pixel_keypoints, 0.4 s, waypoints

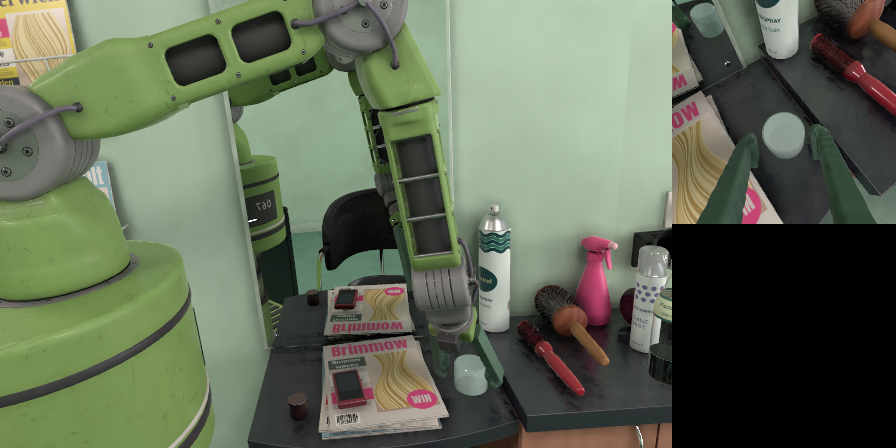R 256 283 896, 32 62 72, 89 5 -45, 76. Camera 567, -10 -95 -29

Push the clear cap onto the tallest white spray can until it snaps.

R621682514606713514656729512
